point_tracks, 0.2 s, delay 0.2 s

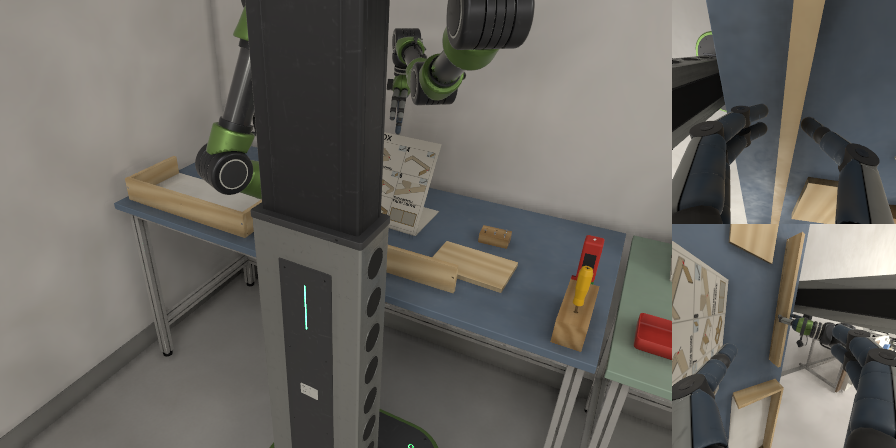R 184 -303 1609, -14 98 -13, -15 -15 -98, 105, tips 0 -62 146, 12 60 147, -12 61 147. L 59 57 1571, 6 91 42, 50 -39 77, 37, tips 0 28 145, 12 -25 147, -12 -26 147. Base. Camera 905, -1 -86 -50
0: (401.6, 83.6, 1.624)
1: (397.2, 128.3, 1.670)
2: (395.6, 114.4, 1.548)
3: (0.000, -0.062, 0.146)
4: (0.012, 0.060, 0.147)
5: (-0.012, 0.061, 0.147)
10: (353.4, 204.7, 1.521)
11: (359.7, 238.5, 1.593)
12: (350.6, 246.6, 1.549)
13: (0.000, 0.028, 0.145)
14: (0.012, -0.025, 0.147)
15: (-0.012, -0.026, 0.147)
base: (0.000, 0.000, 0.000)

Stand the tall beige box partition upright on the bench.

0: (401.6, 83.6, 1.624)
1: (397.2, 128.3, 1.671)
2: (395.6, 114.3, 1.548)
3: (0.000, -0.062, 0.145)
4: (0.012, 0.061, 0.147)
10: (353.9, 188.1, 1.494)
11: (360.2, 223.2, 1.566)
12: (351.0, 231.0, 1.523)
13: (0.000, 0.027, 0.145)
14: (0.012, -0.026, 0.146)
